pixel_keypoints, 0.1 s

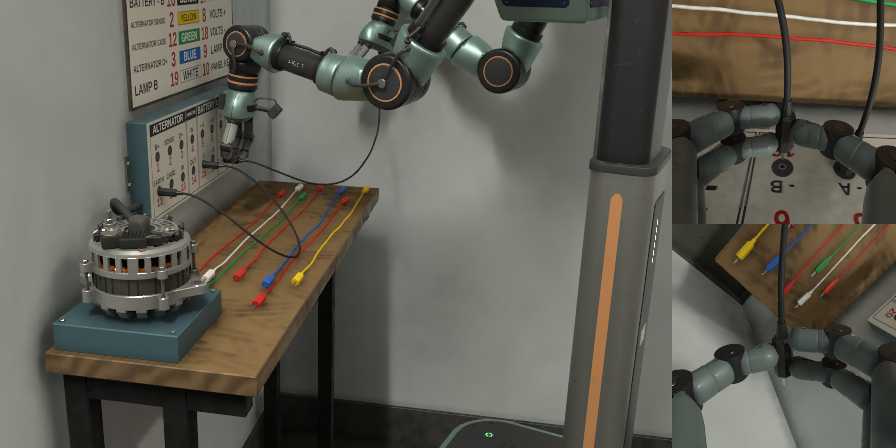R 57 -321 1894, -33 93 16, -73 -15 -67, 6, tips 0 -13 129, 12 11 130, -12 11 131. L -204 -122 1626, -15 93 32, -21 29 -93, 7, tips 0 13 129, 12 -11 130, -12 -11 131. Base. Camera 501, 1 -95 -30

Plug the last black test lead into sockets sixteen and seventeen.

R541217500527293499521290501t500517488i500487492m500486491 L401316500393406502396402498t500484489i500512493m500515490 B500500500
